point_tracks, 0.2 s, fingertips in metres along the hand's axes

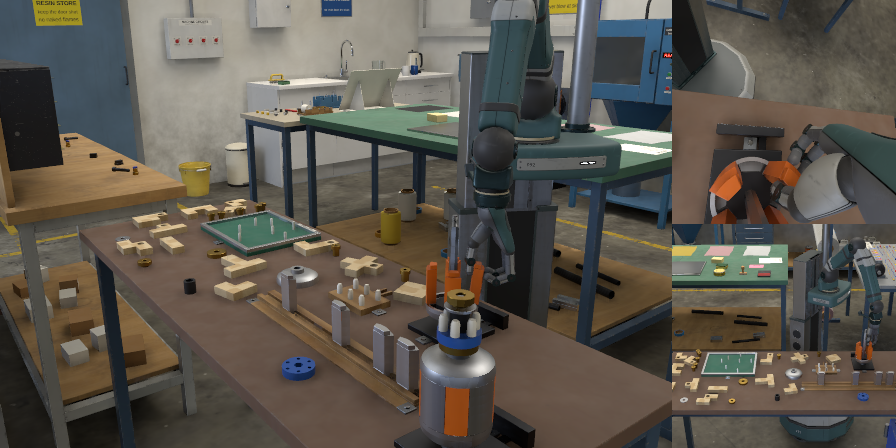R 249 87 1193, -59 76 28, 81 58 11, 12, tips 18 52 119, 24 79 99, 4 80 104. Base. Camera 569, -2 -96 -29
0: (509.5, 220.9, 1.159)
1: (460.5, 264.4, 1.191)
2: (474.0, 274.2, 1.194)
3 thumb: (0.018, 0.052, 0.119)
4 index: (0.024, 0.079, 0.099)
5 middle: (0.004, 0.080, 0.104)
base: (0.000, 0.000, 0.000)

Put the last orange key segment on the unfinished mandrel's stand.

0: (508.7, 221.4, 1.159)
1: (462.3, 266.8, 1.192)
2: (470.6, 272.9, 1.194)
3 thumb: (0.019, 0.063, 0.113)
4 index: (0.024, 0.077, 0.099)
5 middle: (0.004, 0.078, 0.104)
